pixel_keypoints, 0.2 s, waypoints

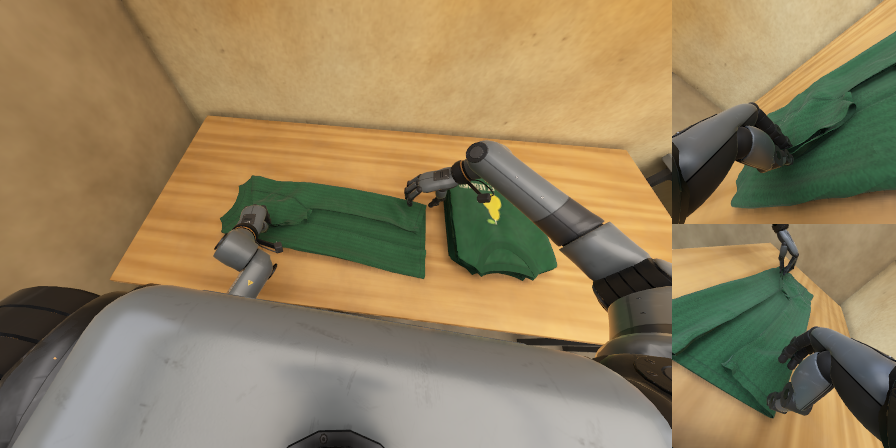R 272 -70 716, 0 47 88, -98 -18 9, 48, tips 17 14 124, 26 79 125, 6 79 125, -16 80 121. L -222 1 712, -3 24 97, 8 97 -23, 0, tips 15 -40 124, 24 -52 125, 6 -51 126, -13 -47 121. Base. Head 9 62. Camera 671, 0 -47 -88

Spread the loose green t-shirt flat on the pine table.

R598430500592469501574463499t500500500i500501500m500500500r500501500 L418483500430503500430494500t508457475i498527486m500515491r500500500
